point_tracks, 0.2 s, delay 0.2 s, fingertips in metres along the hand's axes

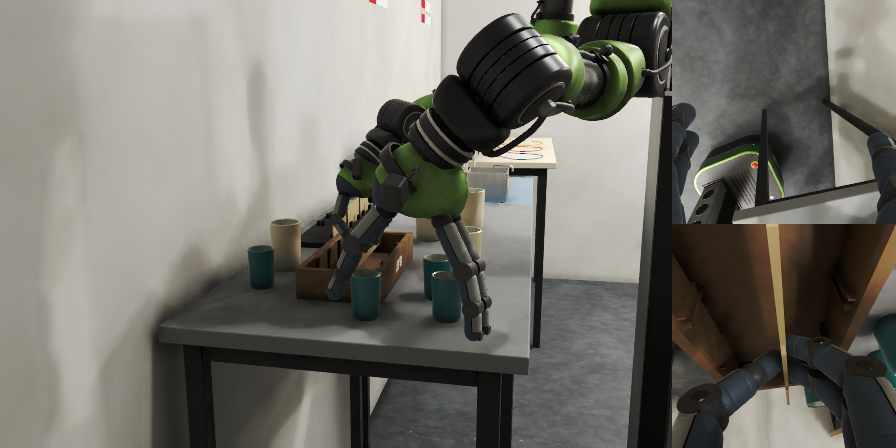R 39 29 1196, -6 94 -34, 97 -3 -25, 0, tips 0 -8 145, 12 8 146, -12 8 146. L 65 76 675, -11 98 17, -87 -18 46, 126, tips 0 75 145, 12 -74 147, -12 -74 147. Base. Camera 355, -2 -98 -21
0: (361.0, 175.6, 1.237)
1: (352.1, 240.4, 1.198)
2: (363.6, 240.1, 1.193)
3 thumb: (0.000, -0.008, 0.145)
4 index: (0.012, 0.008, 0.146)
5 middle: (-0.012, 0.008, 0.146)
10: (419.9, 177.9, 0.654)
11: (336.7, 284.8, 0.709)
12: (476.4, 320.4, 0.642)
13 thumb: (0.000, 0.075, 0.145)
14 index: (0.012, -0.074, 0.147)
15 middle: (-0.012, -0.074, 0.147)
base: (0.000, 0.000, 0.000)

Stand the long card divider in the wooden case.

0: (361.2, 182.0, 1.239)
1: (352.2, 246.9, 1.200)
2: (363.7, 246.6, 1.195)
3 thumb: (0.000, -0.001, 0.142)
4 index: (0.012, 0.001, 0.143)
5 middle: (-0.012, 0.002, 0.144)
10: (419.8, 178.2, 0.654)
11: (336.6, 285.1, 0.708)
12: (476.3, 320.7, 0.642)
